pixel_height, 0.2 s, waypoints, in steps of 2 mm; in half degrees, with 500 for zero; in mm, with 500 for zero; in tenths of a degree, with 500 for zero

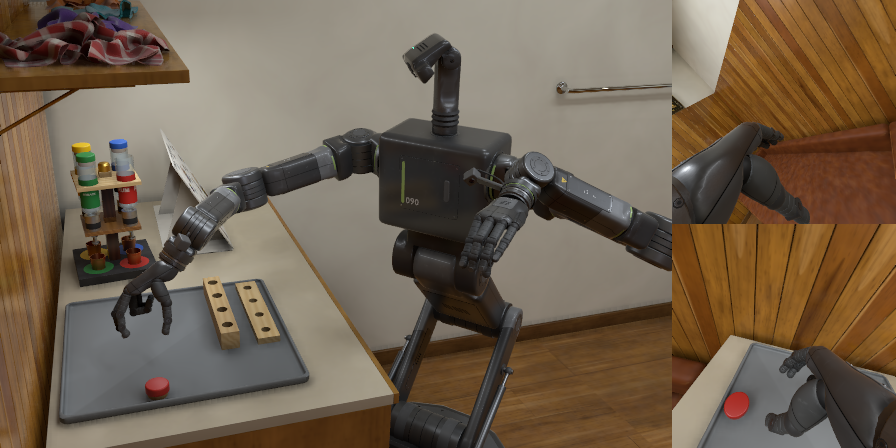R -367 730 1220, 6 92 -39, -99 0 -15, 61, tips 15 9 125, 24 84 125, 6 85 125, -10 40 66, -21 39 59. L 252 530 1106, -27 87 -42, 47 50 73, 96, tips 15 12 123, 21 -106 124, 4 -106 125, -13 -107 122, -28 -104 102. Base. Camera 1665, 1 38 93, 100 -1 0

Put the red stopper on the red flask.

R152364447499484500501t500500500i500500500m500500500r500500500l500500500 L477266567500500500500 B500500500
